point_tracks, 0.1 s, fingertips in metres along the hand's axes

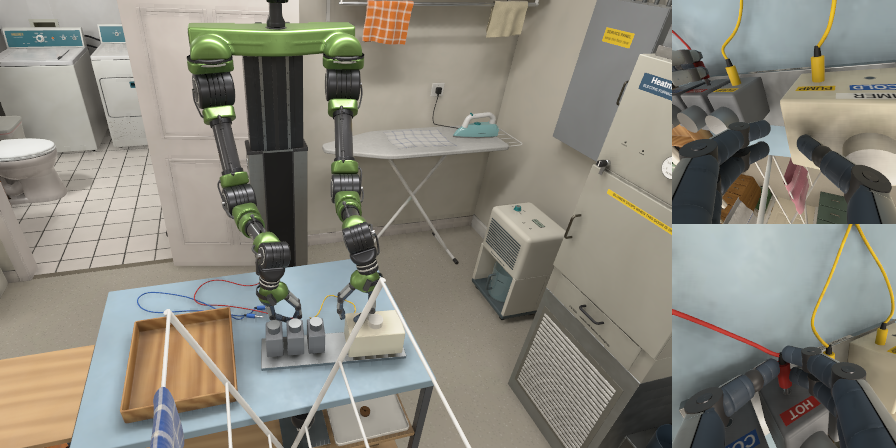R -132 287 1321, 46 76 47, 88 -44 -15, 4, tips 0 -12 143, 12 7 146, -12 11 146. L 41 262 1248, -38 89 25, 93 37 9, 25, tips 0 21 145, 12 -21 146, -12 -21 147. Base. Camera 1889, 4 -83 -55
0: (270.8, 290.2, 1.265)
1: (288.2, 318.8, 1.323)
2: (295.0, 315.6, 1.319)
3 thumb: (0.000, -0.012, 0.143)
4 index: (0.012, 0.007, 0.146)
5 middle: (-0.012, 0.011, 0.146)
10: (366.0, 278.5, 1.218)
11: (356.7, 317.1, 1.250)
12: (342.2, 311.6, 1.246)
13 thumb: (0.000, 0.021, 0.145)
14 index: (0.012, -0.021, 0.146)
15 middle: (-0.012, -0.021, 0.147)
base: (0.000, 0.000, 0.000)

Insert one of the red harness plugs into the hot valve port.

0: (271.0, 292.4, 1.258)
1: (289.0, 320.9, 1.315)
2: (294.7, 318.3, 1.312)
3 thumb: (0.000, 0.018, 0.124)
4 index: (0.012, -0.020, 0.130)
5 middle: (-0.012, -0.016, 0.131)
10: (365.8, 283.7, 1.231)
11: (359.8, 322.6, 1.267)
12: (337.4, 313.9, 1.260)
13 thumb: (0.000, 0.047, 0.149)
14 index: (0.012, -0.022, 0.147)
